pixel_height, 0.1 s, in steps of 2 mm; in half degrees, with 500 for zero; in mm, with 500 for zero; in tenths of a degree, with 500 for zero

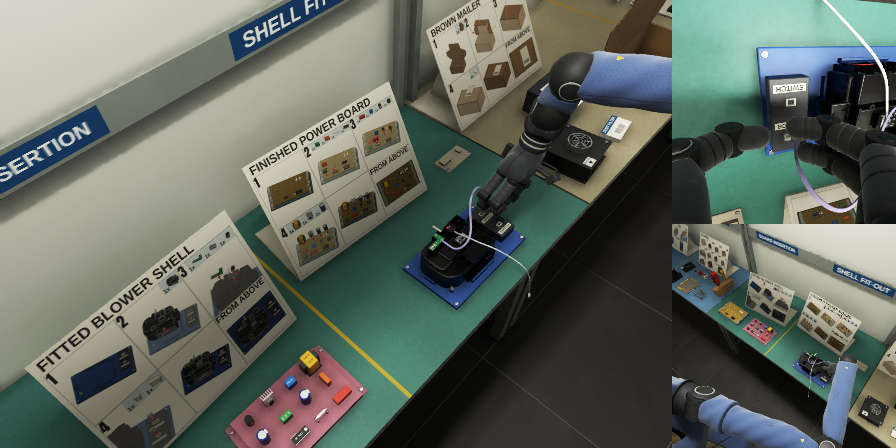R 314 938 789, -27 95 -13, -74 -29 -61, 20, tips 0 -25 159, 15 11 153, -15 24 160. Base. Camera 1804, -6 78 63, 100 7 0

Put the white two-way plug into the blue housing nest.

R515214440503494503507t500499500i500513507m500499499 B500500501
